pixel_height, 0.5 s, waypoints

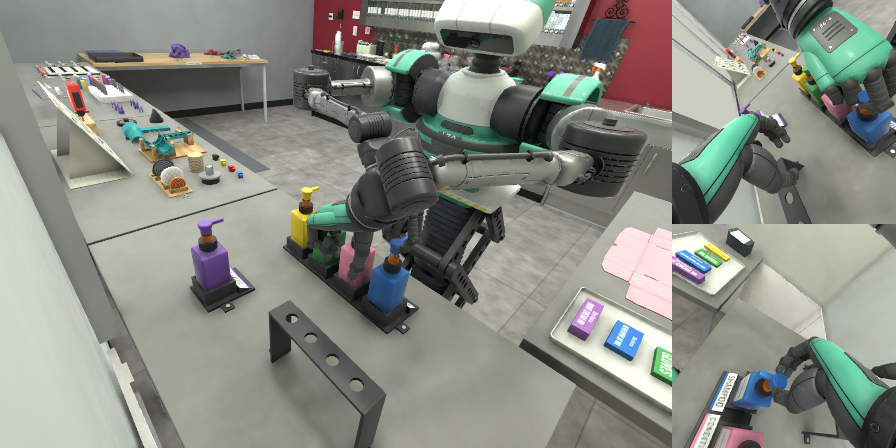R 149 361 525, 2 100 -3, 53 -3 -85, 20, tips 15 28 124, 23 62 125, 7 62 125, -10 42 56, -22 42 51. L 35 329 411, -1 100 1, 56 1 -83, 41, tips 15 -19 124, 24 -75 125, 6 -75 125, -10 -40 66, -21 -39 60. Base. Camera 561, 4 53 84, 100 -8 0

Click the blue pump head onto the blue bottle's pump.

R396243194500499500486t503528490i498486495m499488494r500501500l501499500 L341260232500500500499t500500500i500500500r500500500l500500500 B500500500
